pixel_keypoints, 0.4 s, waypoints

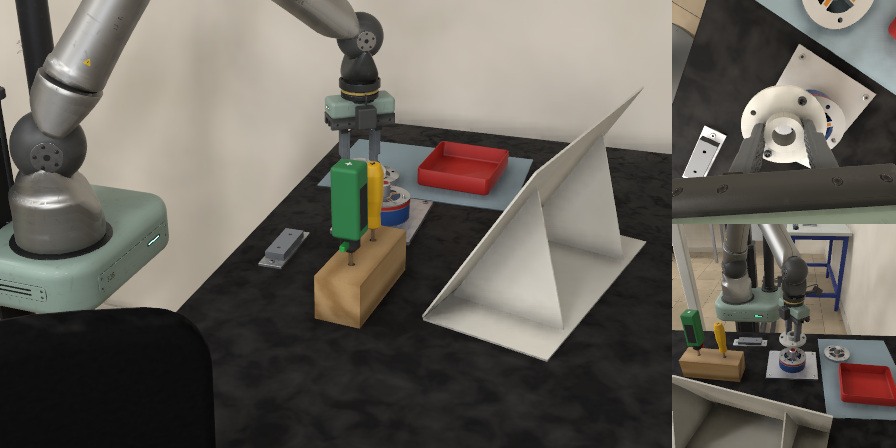R 41 -105 1627, 1 90 43, 96 -13 25, 39. Camera 1441, 0 -90 -44

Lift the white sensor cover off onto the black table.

R481337524468435524494430523
